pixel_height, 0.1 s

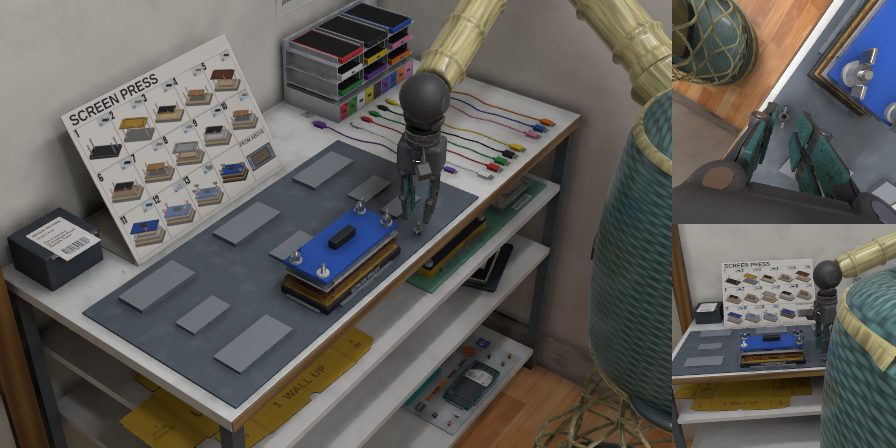R 152 1037 1463, 1 100 0, -95 1 32, 26. Base. Camera 1107, 0 59 81, 100 0 0

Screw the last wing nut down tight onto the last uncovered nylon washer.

R419208064500484500500 B500500500
